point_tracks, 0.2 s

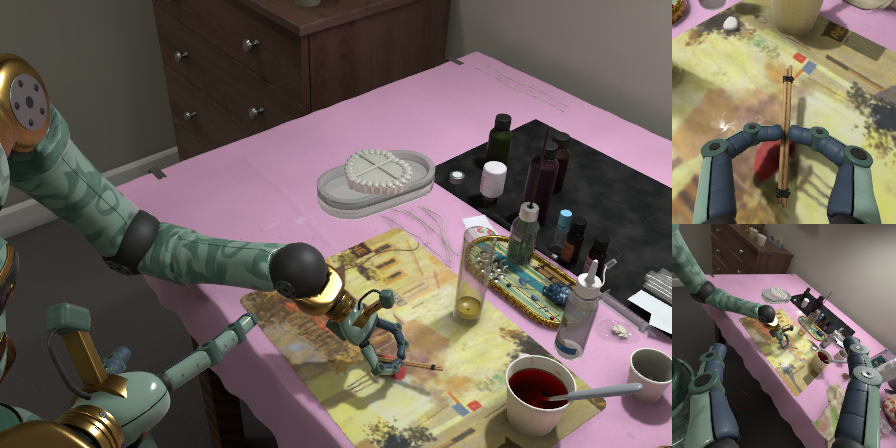R -100 76 443, 25 -33 91, 90 -27 -34, 83, tips 0 -50 96, 0 49 97. L 83 168 836, 74 65 17, -35 59 -73, 2, tips 0 8 84, 0 -6 84. Camera 677, 0 -78 -63
0: (66.0, 461.9, 0.333)
1: (115.5, 357.5, 0.460)
2: (247.7, 323.0, 0.425)
3: (0.000, -0.050, 0.096)
4: (0.000, 0.049, 0.097)
10: (330.4, 298.5, 0.816)
11: (401.0, 368.1, 0.828)
12: (406.0, 354.6, 0.844)
13: (0.000, 0.008, 0.084)
14: (0.000, -0.006, 0.084)

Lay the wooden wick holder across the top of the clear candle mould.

0: (65.4, 462.3, 0.333)
1: (115.2, 357.7, 0.460)
2: (247.4, 323.3, 0.425)
10: (336.7, 264.6, 0.778)
11: (404.2, 340.6, 0.799)
12: (408.7, 328.5, 0.814)
13: (0.000, 0.006, 0.083)
14: (0.000, -0.003, 0.083)
